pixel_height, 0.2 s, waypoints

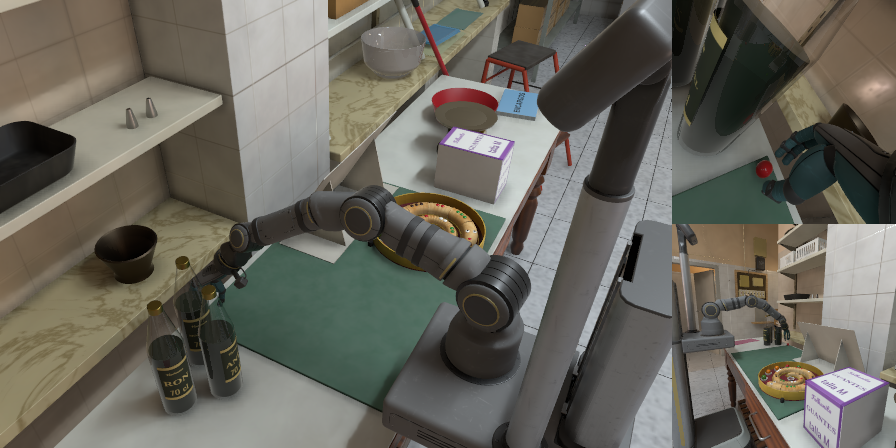R -298 972 966, 1 100 0, -100 1 3, 31, tips 13 18 105, 20 62 106, 5 61 105. Base. Camera 1045, 0 61 79, 100 0 0

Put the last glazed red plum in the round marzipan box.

R201305068500495501499t500500500i500500500m500500500 B500500500
